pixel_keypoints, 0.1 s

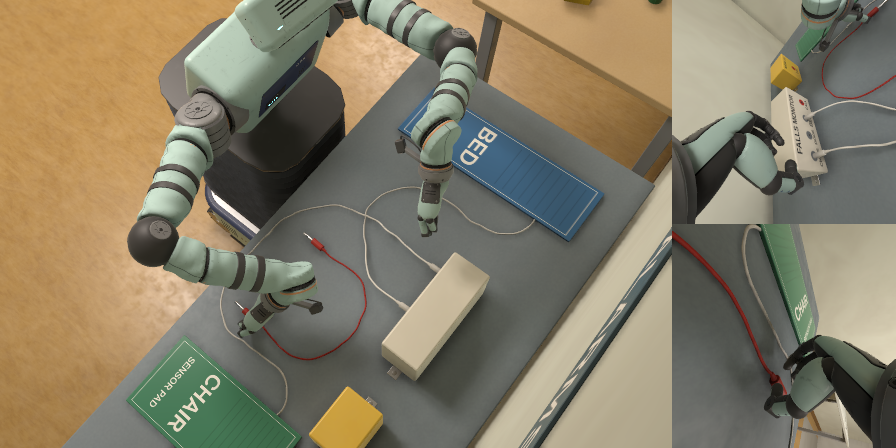R -182 205 1522, -26 9 96, -68 69 -25, 14, tips 14 21 91, 14 58 91, 6 37 63. L 193 -5 1402, 25 42 87, 23 -90 37, 14, tips 14 -21 90, 14 -59 91, 5 -36 62. Base. Camera 2280, -6 -39 -92

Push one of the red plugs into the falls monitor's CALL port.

R426644507422634506413648507t500500499i500500500m500500500 L586453500596481501593508499t500500500i500499500m500500500 B500500500
